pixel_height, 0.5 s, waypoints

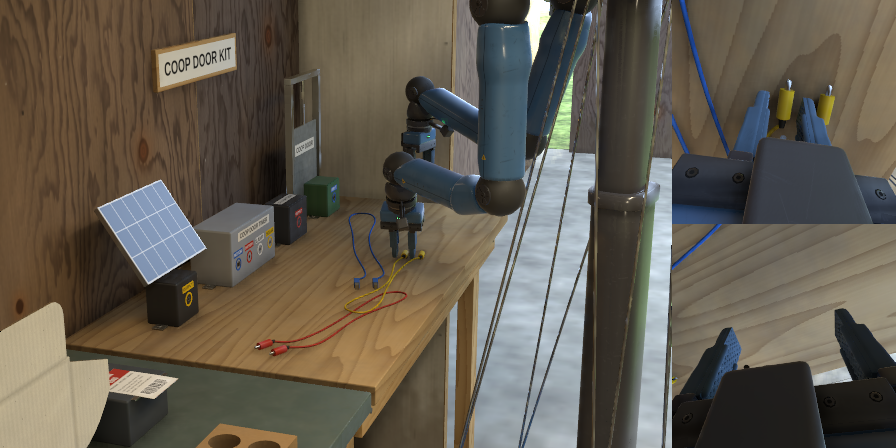R 211 610 2619, 0 100 0, 52 0 86, 94. L 153 715 2304, 7 95 30, 97 0 -23, 30. Base. Camera 732, 0 27 96, 100 1 0

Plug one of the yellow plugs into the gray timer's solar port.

R418176122 L403250017500500500470 B500500500
